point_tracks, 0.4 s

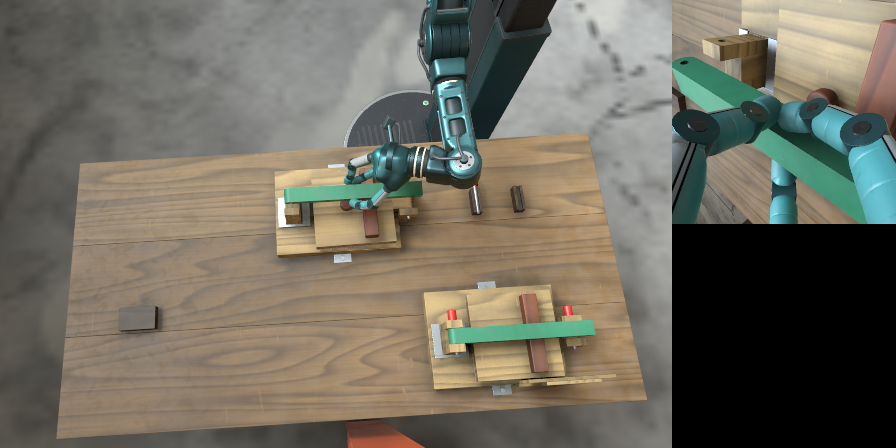R 38 -87 1159, -66 24 72, 71 53 47, 20, tips 0 -10 153, 4 2 150, -35 20 155. Base. Camera 1221, -1 -30 -95
0: (394.5, 164.0, 1.073)
1: (346.5, 176.4, 1.149)
2: (359.5, 187.1, 1.168)
3: (0.000, -0.010, 0.153)
4: (0.004, 0.002, 0.150)
5: (-0.035, 0.020, 0.155)
base: (0.000, 0.000, 0.000)

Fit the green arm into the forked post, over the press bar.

0: (393.9, 166.4, 1.084)
1: (348.8, 181.5, 1.164)
2: (356.9, 188.1, 1.175)
3: (0.000, -0.008, 0.153)
4: (-0.002, -0.001, 0.147)
5: (-0.028, 0.017, 0.154)
base: (0.000, 0.000, 0.001)
